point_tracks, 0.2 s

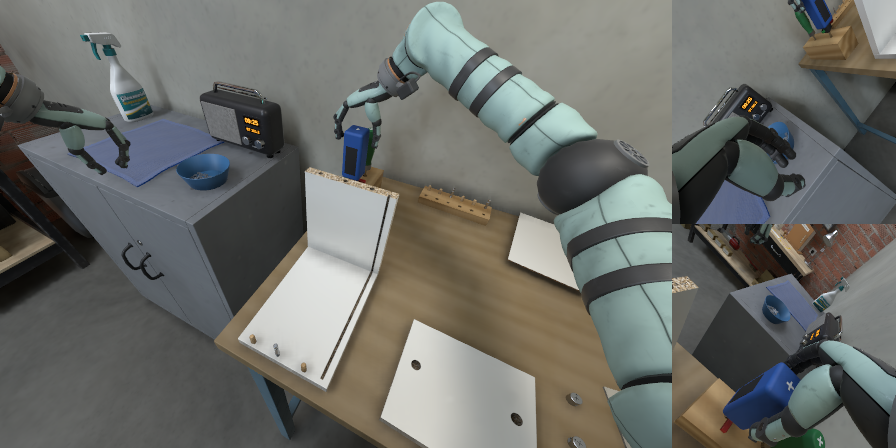R 43 -176 537, -5 73 68, -88 -35 31, 66, tips 13 0 104, 17 79 105, 4 79 105. L -397 -105 460, -5 73 68, -57 53 -62, 18, tips 13 -24 105, 20 -55 105, 6 -55 105. Base. Head -14 32. Camera 441, 5 -73 -68
0: (362.7, 71.4, 0.456)
1: (375.4, 142.5, 0.524)
2: (337.1, 132.3, 0.551)
3: (0.013, 0.000, 0.104)
4: (0.017, 0.079, 0.105)
5: (0.004, 0.079, 0.105)
10: (64.9, 89.7, 0.379)
11: (97.1, 167.7, 0.448)
12: (121.0, 159.3, 0.472)
13: (0.013, -0.024, 0.105)
14: (0.020, -0.055, 0.105)
15: (0.006, -0.055, 0.105)
base: (0.000, 0.000, 0.000)
head: (-0.245, 0.563)

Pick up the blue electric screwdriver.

0: (361.0, 84.5, 0.469)
1: (373.7, 152.1, 0.537)
2: (336.4, 141.8, 0.564)
3: (0.012, 0.000, 0.104)
4: (0.018, 0.079, 0.105)
5: (0.004, 0.078, 0.105)
10: (64.8, 89.8, 0.379)
11: (97.1, 167.8, 0.448)
12: (120.9, 159.3, 0.472)
13: (0.013, -0.024, 0.104)
14: (0.020, -0.054, 0.105)
